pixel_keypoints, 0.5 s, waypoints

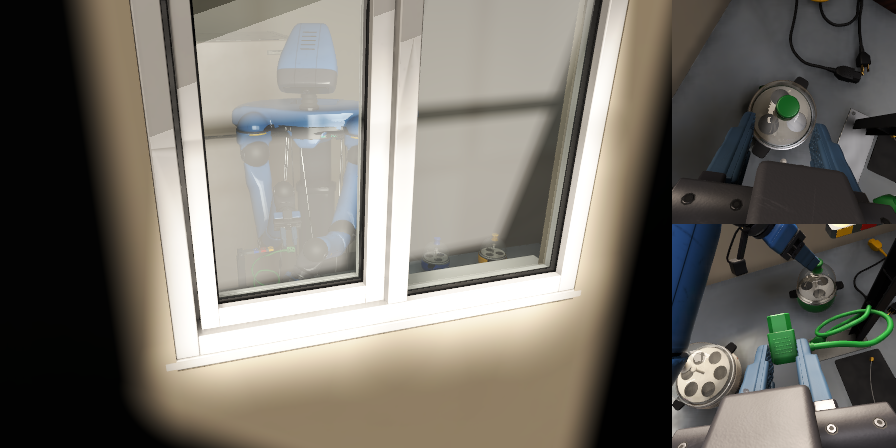R -159 72 1928, 15 86 -49, -98 7 -17, 26. L -169 275 1713, -48 88 2, -55 -32 77, 56. Base. Camera 1094, 0 -92 -39

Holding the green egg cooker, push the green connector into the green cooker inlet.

R450486500456529499450529501 L463581500 B500500500
